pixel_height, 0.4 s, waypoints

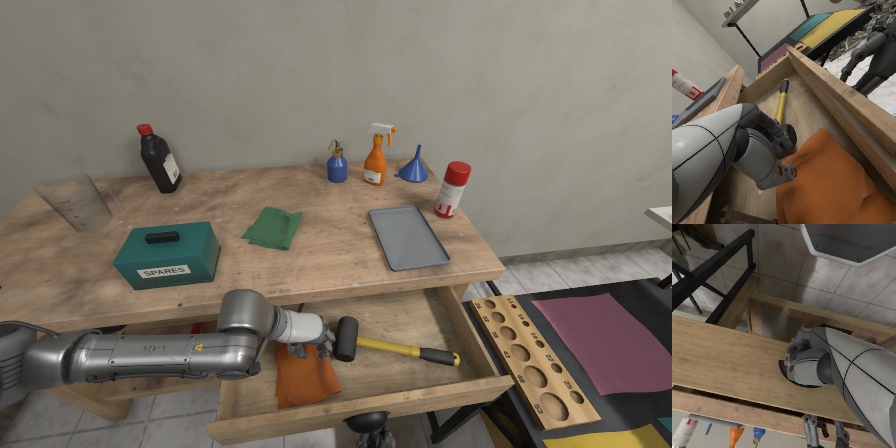R 110 662 133, 23 -20 95, -20 95 24, 0, tips 27 90 107, 25 100 115, 5 91 120, -15 85 114. L -55 655 269, 4 100 1, -97 4 -24, 24, tips 15 -31 134, 26 -71 135, 7 -71 135, -11 -43 71. Base. Head -8 42. Camera 734, 0 67 74, 100 0 0

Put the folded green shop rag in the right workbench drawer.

R390426074498497501500t500501499i499494500m501498499r502489495 L311349095500500500515t499507500i500493500m500493500r500500500 B500500500
